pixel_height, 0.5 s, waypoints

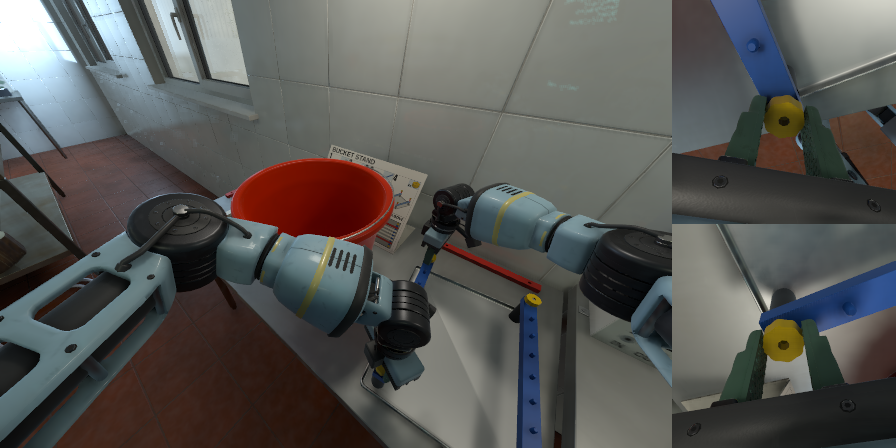R 287 513 458, 0 100 1, -68 0 -74, 30. L 97 512 164, 0 100 0, 36 0 -93, 30. Base. Head 0 40. Camera 615, 0 64 77, 100 0 0

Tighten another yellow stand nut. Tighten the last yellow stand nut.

R430257100499516500510 L383365102500534500515 B500500500
